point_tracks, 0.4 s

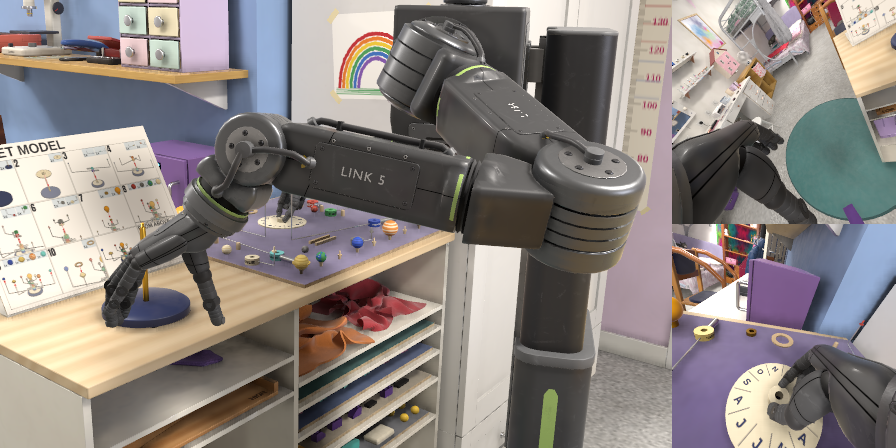R -129 -19 1905, -41 91 5, -47 -25 84, 11, tips 12 22 104, 13 55 105, 5 37 60, -8 34 54, -18 33 49. L -170 91 800, -2 96 27, 100 4 -7, 81, tips 13 10 103, 18 -89 104, 3 -90 105, -11 -90 102, -24 -88 86. Base. Camera 525, 2 -96 -27
0: (301.6, 169.9, 1.900)
1: (284.2, 216.9, 1.892)
2: (278.9, 213.8, 1.918)
3: (0.012, 0.022, 0.104)
4: (0.013, 0.055, 0.105)
5: (0.005, 0.037, 0.060)
6: (-0.008, 0.034, 0.054)
7: (-0.018, 0.033, 0.049)
10: (163.5, 198.2, 0.768)
11: (216.4, 315.4, 0.797)
12: (119.3, 310.3, 0.804)
13: (0.013, 0.010, 0.103)
14: (0.018, -0.089, 0.104)
15: (0.003, -0.090, 0.105)
16: (-0.011, -0.090, 0.102)
17: (-0.024, -0.088, 0.086)
base: (0.000, 0.000, 0.000)

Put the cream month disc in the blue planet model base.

0: (301.6, 167.6, 1.898)
1: (283.2, 214.1, 1.895)
2: (279.8, 212.0, 1.912)
3: (0.014, 0.038, 0.099)
4: (0.015, 0.041, 0.100)
5: (0.005, 0.037, 0.056)
6: (-0.008, 0.034, 0.051)
7: (-0.017, 0.033, 0.045)
10: (163.5, 198.2, 0.768)
11: (216.4, 315.4, 0.797)
12: (119.2, 310.4, 0.804)
